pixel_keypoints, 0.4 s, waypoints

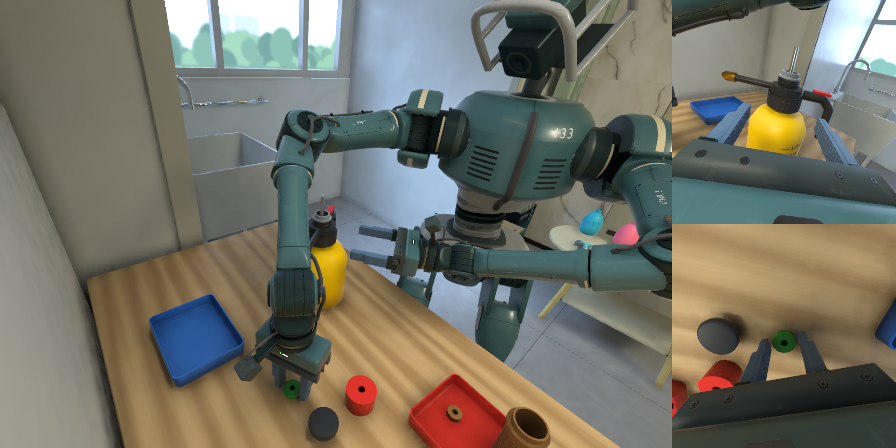R -74 275 538, -8 87 49, -90 -27 34, 39. L 52 38 671, -97 -18 17, 24 -47 85, 90. Base. Camera 534, 7 -87 -50

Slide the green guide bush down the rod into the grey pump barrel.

R457666500461742512451734488
